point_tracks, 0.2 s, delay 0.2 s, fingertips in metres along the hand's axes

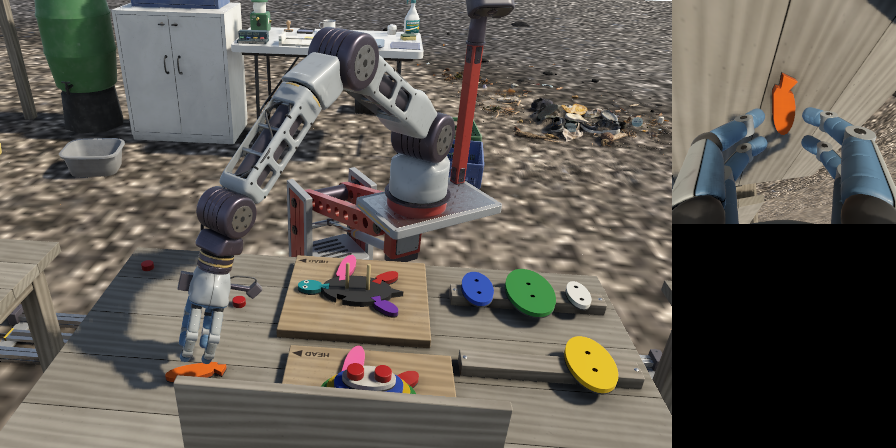R -249 219 1021, -25 95 18, 28 25 -93, 41, tips 18 -29 147, 18 29 146, -18 29 147, -18 -29 147. Camera 752, 2 -87 -49
0: (209.3, 283.2, 1.000)
1: (194.0, 338.6, 1.050)
2: (195.8, 354.0, 0.993)
3 thumb: (0.018, -0.029, 0.147)
4 index: (0.018, 0.029, 0.146)
5 middle: (-0.018, 0.029, 0.147)
6 ring: (-0.018, -0.029, 0.147)

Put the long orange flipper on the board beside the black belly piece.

0: (200.3, 289.7, 0.986)
1: (192.2, 342.2, 1.048)
2: (193.5, 360.5, 0.992)
3 thumb: (0.018, -0.028, 0.147)
